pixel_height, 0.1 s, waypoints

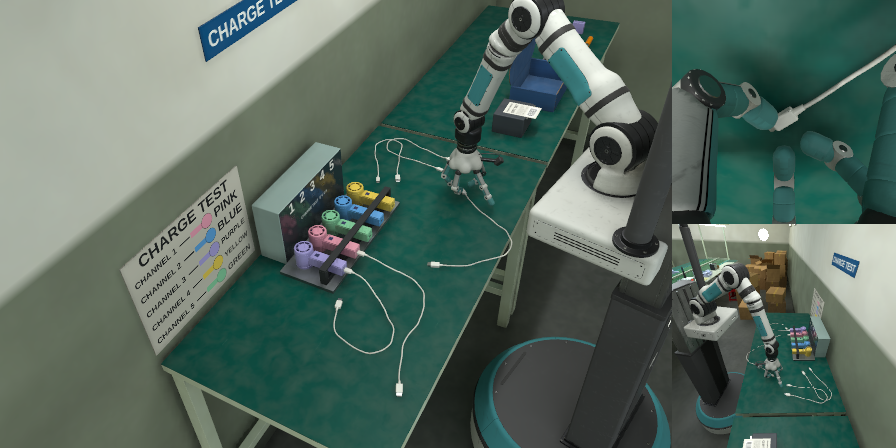R 318 1200 1534, 0 100 0, -95 0 -32, 27, tips 0 -22 132, 110 -36 132, 12 17 132, -12 17 133, -113 -37 129. Base. Camera 1218, -5 65 76, 100 7 0

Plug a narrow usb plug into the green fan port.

R463191007500500500501t500499500i503499496m500500500r500500500l500500500
